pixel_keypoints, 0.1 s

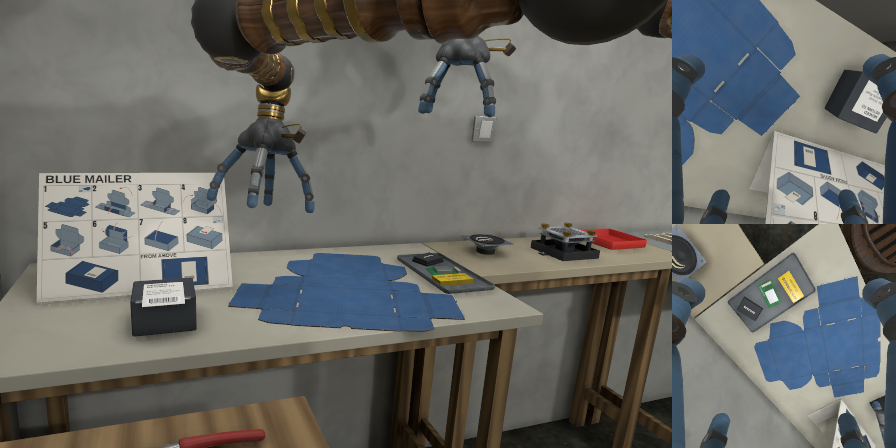R 307 -293 1239, -5 97 24, -87 8 -49, 195, tips 0 -110 179, 109 0 179, 0 109 179, -109 0 179. L -168 -54 1097, -12 99 6, -1 6 -100, 195, tips 0 110 179, 110 0 179, 0 -110 179, -110 0 179. Base. Camera 457, 5 -97 -24

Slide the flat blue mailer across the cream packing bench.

R623259497651335492584331502 L431386501r500500500 B500500500
